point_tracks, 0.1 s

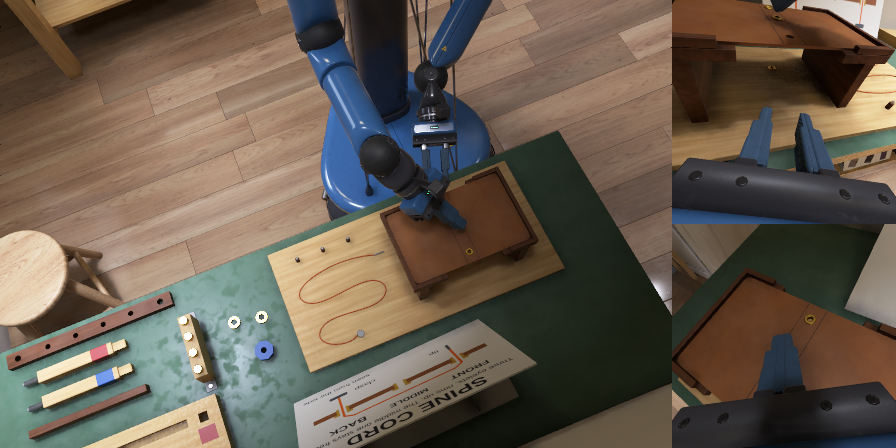R 243 -3 1311, 73 56 40, -48 83 -28, 0. L 222 -101 1444, 5 100 -3, -99 6 9, 28. Base. Camera 1375, -10 -37 -92
0: (415.8, 186.8, 1.263)
1: (458.6, 217.4, 1.314)
2: (454.3, 225.7, 1.308)
10: (432.5, 122.8, 1.448)
11: (424.7, 177.6, 1.446)
12: (446.7, 176.2, 1.441)
base: (0.000, 0.000, 0.000)

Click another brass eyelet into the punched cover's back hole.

0: (415.8, 187.6, 1.266)
1: (458.5, 218.1, 1.317)
2: (454.2, 226.4, 1.312)
10: (432.5, 122.8, 1.447)
11: (424.7, 177.6, 1.446)
12: (446.7, 176.3, 1.441)
